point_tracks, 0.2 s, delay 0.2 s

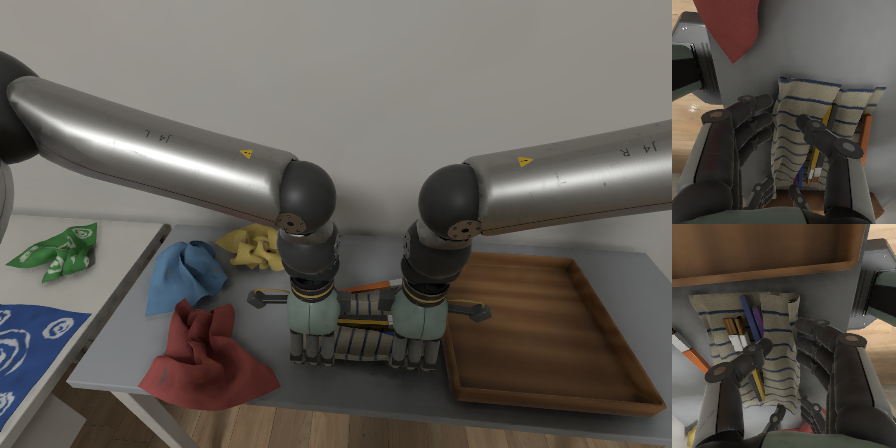R 118 200 543, -1 75 66, -10 66 -75, 26, tips 0 -23 145, 23 21 147, 0 21 146, -23 21 147. L -31 197 552, 1 75 66, 10 -66 75, 26, tips 0 23 145, 23 -21 147, 0 -21 147, -23 -21 147. Base. Camera 551, 0 -76 -66
0: (418.9, 300.8, 0.464)
1: (405.1, 331.0, 0.560)
2: (407.0, 356.9, 0.526)
3: (0.000, -0.023, 0.145)
4: (0.023, 0.021, 0.147)
5: (0.000, 0.021, 0.146)
6: (-0.023, 0.021, 0.147)
10: (313.0, 296.7, 0.473)
11: (318.7, 327.5, 0.569)
12: (314.8, 352.9, 0.534)
13: (0.000, 0.023, 0.145)
14: (0.023, -0.021, 0.147)
15: (0.000, -0.021, 0.147)
16: (-0.023, -0.021, 0.147)
base: (0.000, 0.000, 0.000)

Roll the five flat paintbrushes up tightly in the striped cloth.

0: (422.3, 283.6, 0.452)
1: (406.6, 312.1, 0.557)
2: (409.8, 350.8, 0.505)
3: (0.000, -0.035, 0.145)
4: (0.023, 0.033, 0.147)
5: (0.000, 0.033, 0.146)
6: (-0.023, 0.033, 0.147)
10: (312.3, 281.3, 0.461)
11: (319.2, 310.3, 0.565)
12: (313.2, 348.0, 0.513)
13: (0.000, 0.035, 0.145)
14: (0.023, -0.033, 0.147)
15: (0.000, -0.033, 0.147)
16: (-0.023, -0.033, 0.147)
